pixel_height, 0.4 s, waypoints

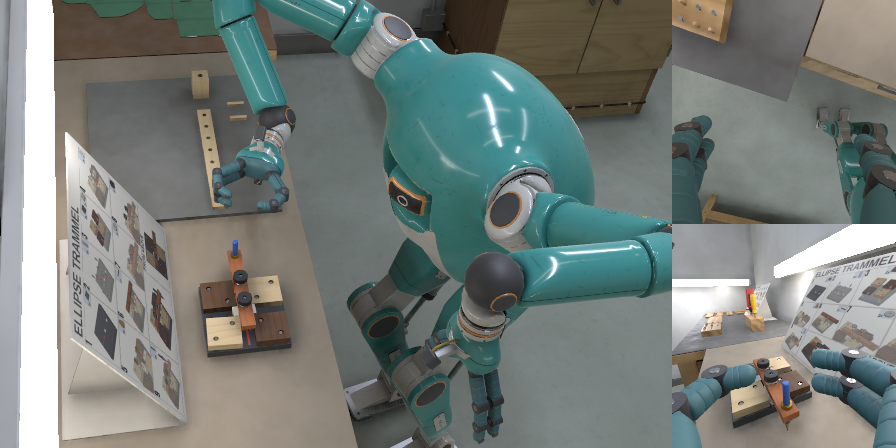R -52 1204 1152, -21 1 -98, -98 -1 21, 45, tips 0 -32 130, 12 30 131, -12 30 131. L 274 1101 729, 0 100 0, -46 0 89, 126, tips 0 75 145, 12 -74 147, -12 -74 147. Base. Camera 1339, 7 73 68, 100 -9 0

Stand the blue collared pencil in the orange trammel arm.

done
